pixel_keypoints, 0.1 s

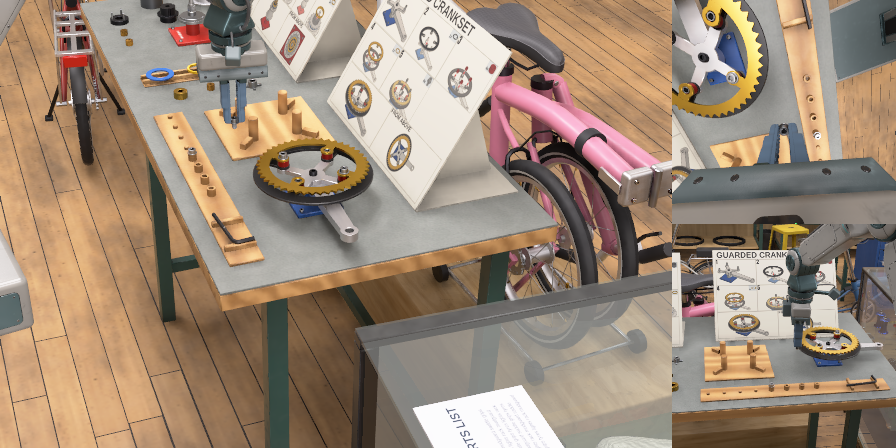R -170 -183 1866, -1 84 54, -98 11 -18, 12. Base. Camera 985, 1 -84 -54

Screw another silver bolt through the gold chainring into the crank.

R417239497424335498414340495
